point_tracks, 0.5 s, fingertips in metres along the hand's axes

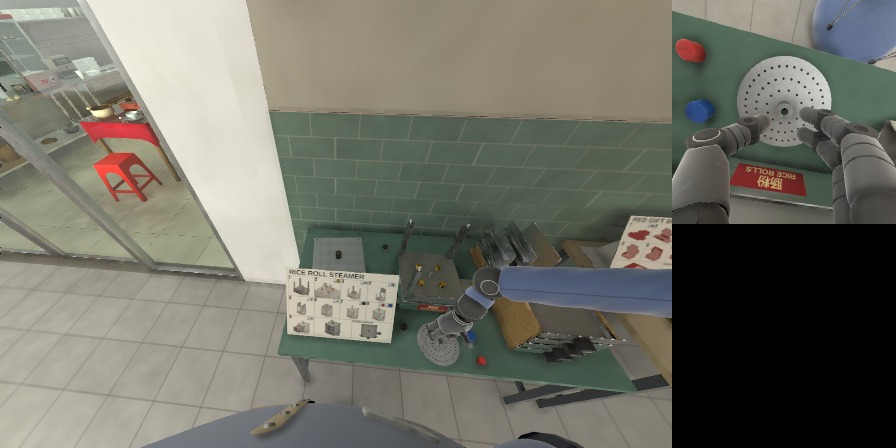R 409 431 863, 0 70 71, -100 5 -5, 36, tips 0 -30 177, 15 29 178, -15 29 178. Base. Camera 979, -1 -70 -71
0: (452.9, 322.9, 0.777)
1: (448.2, 334.3, 0.864)
2: (434.0, 335.4, 0.861)
3 thumb: (0.000, -0.030, 0.177)
4 index: (0.015, 0.029, 0.178)
5 middle: (-0.015, 0.029, 0.178)
base: (0.000, 0.000, 0.000)

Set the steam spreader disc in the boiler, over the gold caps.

0: (451.0, 326.9, 0.794)
1: (446.5, 337.7, 0.881)
2: (432.6, 338.8, 0.878)
3 thumb: (0.000, -0.030, 0.176)
